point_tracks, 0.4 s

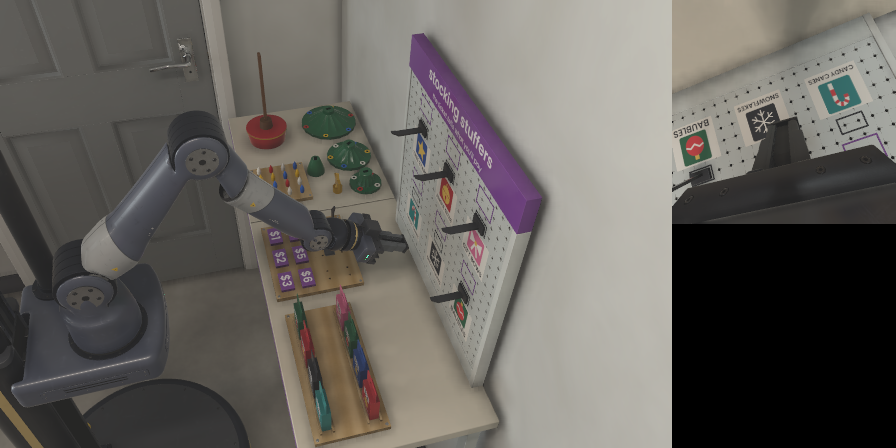R 142 43 1406, 85 13 51, -26 -74 62, 15. Base. Camera 1177, 0 -71 -71
0: (353.4, 235.6, 1.345)
1: (399.4, 247.7, 1.395)
2: (394.4, 236.1, 1.417)
base: (0.000, 0.000, 0.000)

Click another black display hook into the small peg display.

0: (363.0, 247.6, 1.341)
1: (414.5, 247.7, 1.370)
2: (411.6, 241.1, 1.383)
